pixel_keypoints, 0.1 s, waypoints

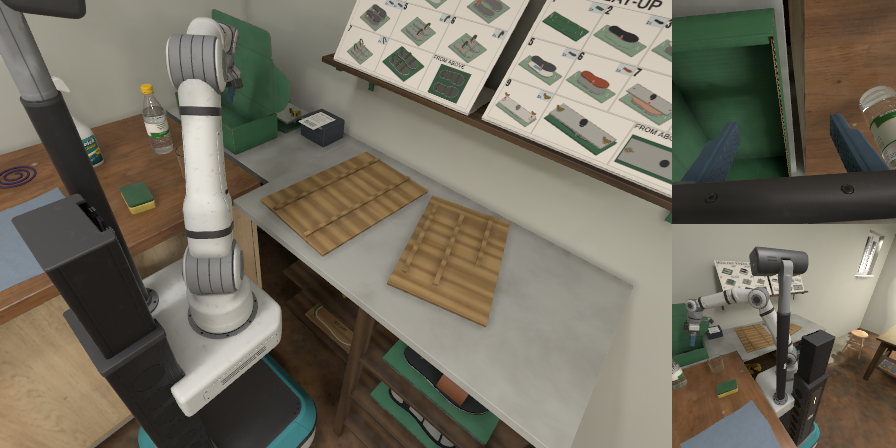R -371 -381 1168, -32 51 80, -68 46 -57, 80. Base. Camera 711, 8 -73 -68

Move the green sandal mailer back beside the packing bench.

R406283437414326444386341441
